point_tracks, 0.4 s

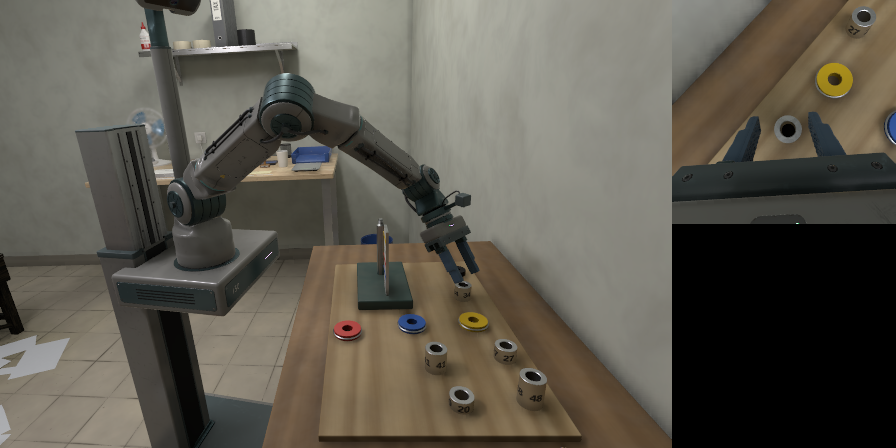R 287 107 846, 41 90 -15, -75 25 -61, 55. Camera 1328, -5 -94 -33
0: (439.7, 222.8, 0.863)
1: (473.2, 266.1, 0.868)
2: (454.7, 277.1, 0.823)

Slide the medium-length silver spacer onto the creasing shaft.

0: (437.9, 235.1, 0.871)
1: (471.1, 277.9, 0.876)
2: (452.7, 289.4, 0.831)
